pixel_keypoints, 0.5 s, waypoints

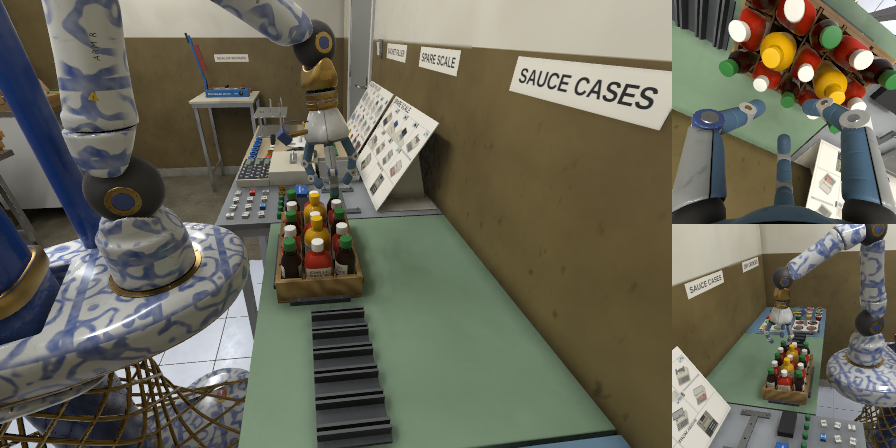R -6 -86 641, 12 88 46, -8 -45 89, 49, tips 0 -33 146, 28 16 147, -28 16 146. Base. Camera 465, 0 -85 -53

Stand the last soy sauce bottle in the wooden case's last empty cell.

R481340481490440477488422488t500500500i500500500m500500500 B500500500
